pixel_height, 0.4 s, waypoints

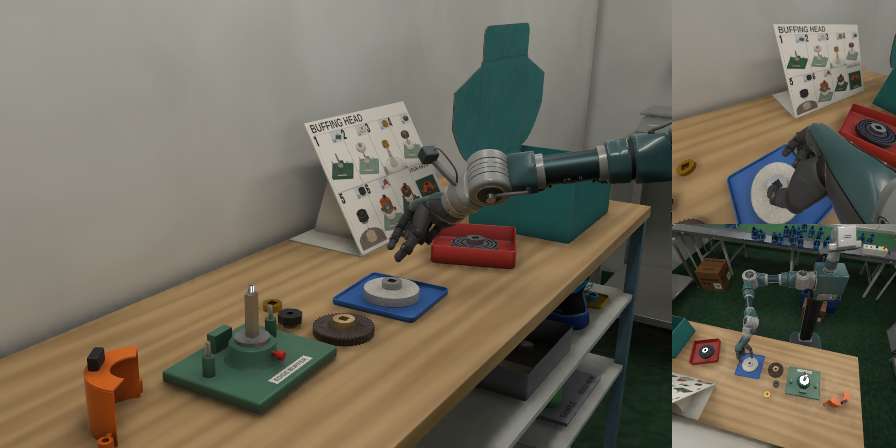R 113 444 1293, -57 82 -9, -14 1 99, 30, tips 15 16 124, 15 78 125, 6 44 74, -10 40 66, -21 39 59. Base. Camera 538, 0 29 96, 100 -1 0

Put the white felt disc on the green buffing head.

R393278039500497500501t500500500i500500500m500501499r500500500l500500500 B500500500
